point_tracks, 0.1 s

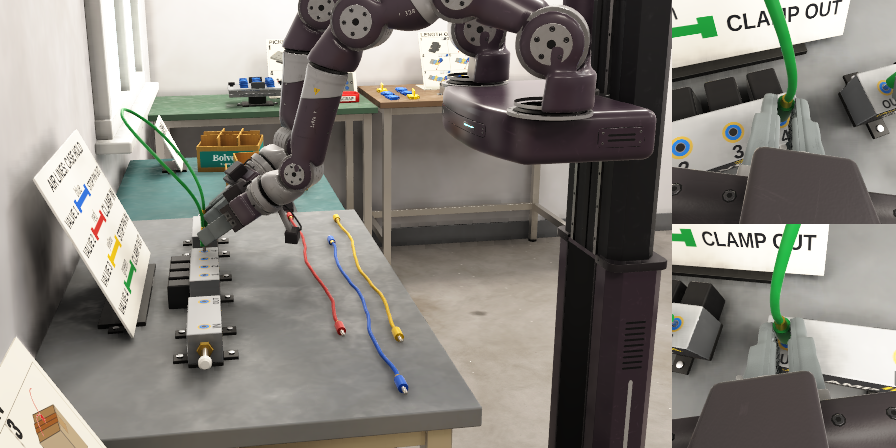R -247 -15 1682, -72 66 -20, -45 -24 86, 12. L -230 19 1554, -77 50 41, 31 -27 91, 12. Base. Camera 532, -1 -96 -28
0: (254.2, 175.5, 1.705)
1: (211.6, 217.4, 1.668)
2: (206.3, 213.6, 1.696)
10: (256.4, 200.0, 1.506)
11: (212.1, 231.3, 1.569)
12: (204.2, 236.3, 1.540)
base: (0.000, 0.000, 0.000)

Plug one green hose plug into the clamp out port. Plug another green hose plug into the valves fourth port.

0: (254.3, 176.3, 1.705)
1: (211.1, 217.8, 1.674)
2: (207.8, 215.5, 1.691)
10: (256.4, 200.9, 1.506)
11: (211.0, 233.5, 1.564)
12: (206.1, 236.6, 1.546)
